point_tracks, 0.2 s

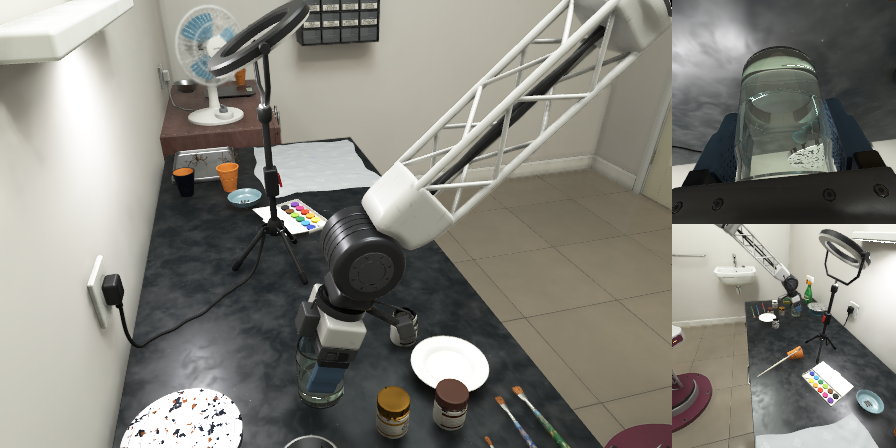R -27 198 679, -31 86 40, 24 47 -85, 67. Camera 587, -2 -87 -49
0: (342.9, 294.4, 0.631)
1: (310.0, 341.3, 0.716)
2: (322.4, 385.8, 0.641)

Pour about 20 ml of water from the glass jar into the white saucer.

0: (342.7, 274.6, 0.615)
1: (309.7, 327.2, 0.695)
2: (320.9, 365.8, 0.630)
